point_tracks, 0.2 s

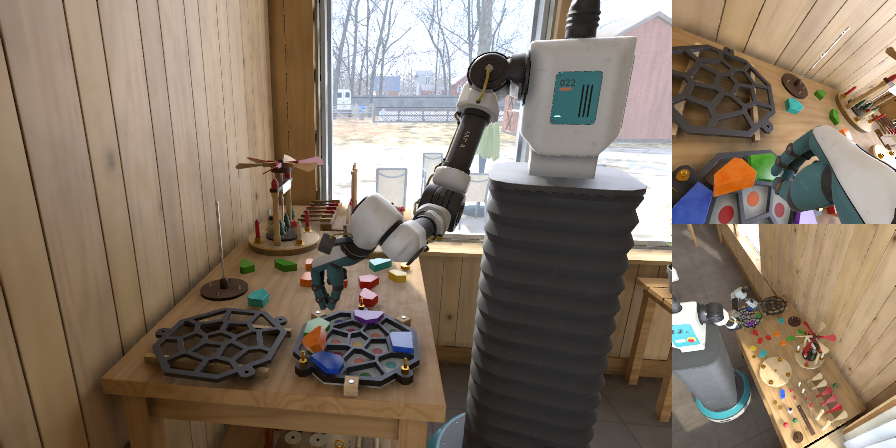R -14 160 849, 1 96 28, -71 -19 68, 0, tips 15 41 123, 24 54 126, 6 53 124, -10 40 63, -21 39 57. Base. Camera 489, 0 -96 -29
0: (327.2, 246.1, 0.816)
1: (331.4, 303.4, 0.843)
2: (324.6, 300.3, 0.856)
3: (0.015, 0.041, 0.123)
4: (0.024, 0.054, 0.126)
5: (0.006, 0.053, 0.124)
6: (-0.010, 0.040, 0.063)
7: (-0.021, 0.039, 0.057)
base: (0.000, 0.000, 0.000)

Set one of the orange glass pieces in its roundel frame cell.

0: (320.2, 248.8, 0.818)
1: (340.4, 310.3, 0.821)
2: (308.7, 300.6, 0.874)
3: (0.015, 0.004, 0.124)
4: (0.026, 0.087, 0.126)
5: (0.006, 0.089, 0.125)
6: (-0.010, 0.040, 0.065)
7: (-0.021, 0.039, 0.058)
